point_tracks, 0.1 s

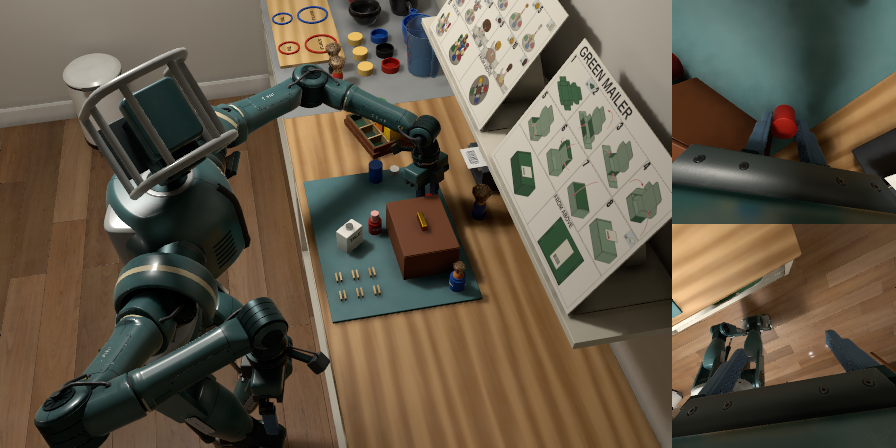R -101 291 1276, 4 69 73, -4 73 -68, 110. L 233 -63 1910, 11 74 66, 75 -50 43, 34. Base. Camera 2242, -4 -69 -73
0: (267.8, 355.3, 1.189)
1: (278.6, 362.1, 1.321)
2: (271.2, 430.0, 1.232)
10: (425.2, 160.3, 1.830)
11: (434.3, 192.9, 1.921)
12: (419.5, 203.3, 1.898)
base: (0.000, 0.000, 0.000)

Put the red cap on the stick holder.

0: (267.9, 355.4, 1.189)
1: (278.7, 362.2, 1.321)
2: (271.3, 430.2, 1.232)
10: (425.2, 160.2, 1.830)
11: (429.7, 196.1, 1.914)
12: (424.2, 199.9, 1.905)
